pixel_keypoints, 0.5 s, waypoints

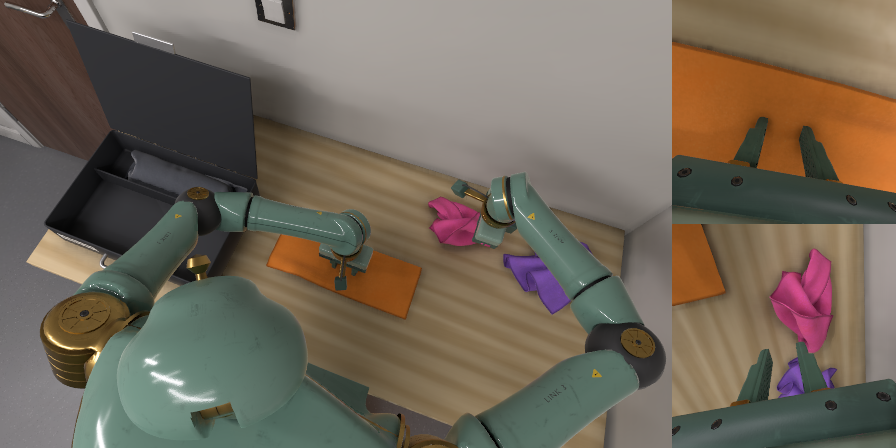R 313 14 972, 4 29 96, 35 -90 26, 30. L 21 103 1077, -1 42 91, -93 -33 15, 39. Base. Camera 1838, 2 -41 -91

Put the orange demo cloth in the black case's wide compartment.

R659482501 L509536503498558502517569504 B500500500
